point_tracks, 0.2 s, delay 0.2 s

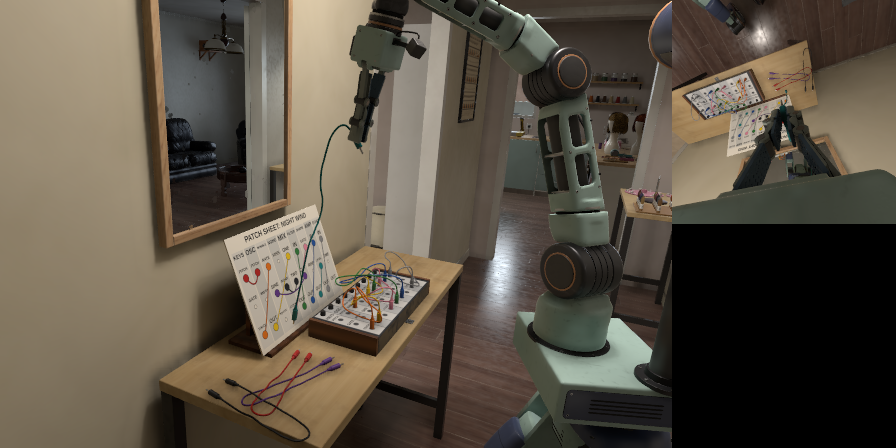R 45 -177 905, -22 91 36, -51 21 -83, 11. Base. Camera 1450, 3 -96 -28
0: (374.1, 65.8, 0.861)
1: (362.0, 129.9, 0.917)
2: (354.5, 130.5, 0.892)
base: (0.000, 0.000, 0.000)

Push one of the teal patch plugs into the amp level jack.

0: (405.0, 49.7, 0.914)
1: (394.6, 111.5, 0.969)
2: (387.9, 111.7, 0.950)
